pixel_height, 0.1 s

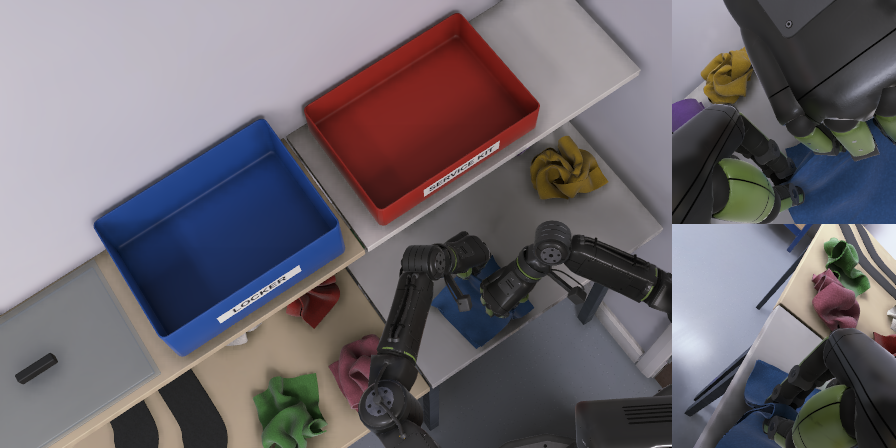R 159 1854 541, 0 100 1, -83 0 -56, 0, tips 15 31 123, 21 47 124, 6 46 125, -13 47 122, -27 49 109. L 97 1854 626, 0 100 -1, -83 0 -56, 0, tips 15 -37 126, 21 -51 126, 6 -52 126, -12 -46 122, -28 -49 110. Base. Camera 1932, -9 92 37, 100 10 0

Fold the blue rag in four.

R504309082500500500500t504532487i498482491m499492495r500501500l500500500 L470270083500500500500t505460480i497522490m499512494r500499500l500500500 B500500500
